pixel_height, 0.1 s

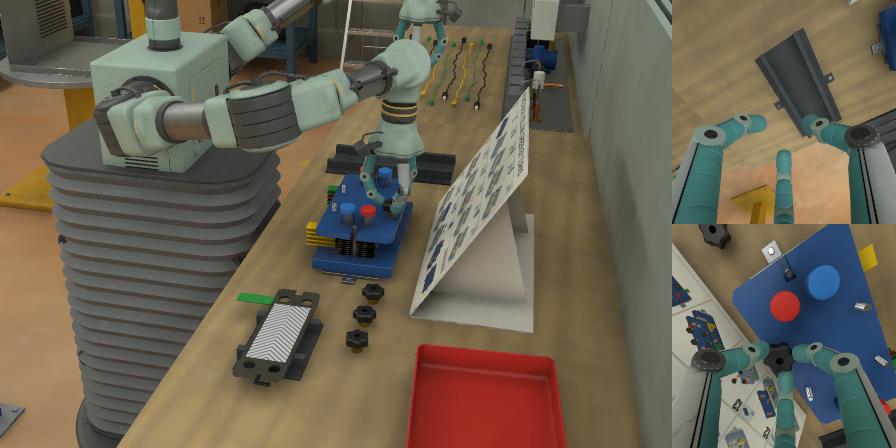R 103 585 1231, -5 100 -4, -28 2 96, 27, tips 0 -26 146, 15 10 146, -17 12 145. L 183 454 1661, 0 100 0, -22 0 -97, 44, tips 0 30 147, 26 -15 146, -26 -15 146. Base. Camera 692, 1 46 89, 100 -1 0

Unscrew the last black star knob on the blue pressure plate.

R392199108503425502485t500532482i465477468m532478473 L417061237500500500501t500500500i500500500m500499500 B500500500
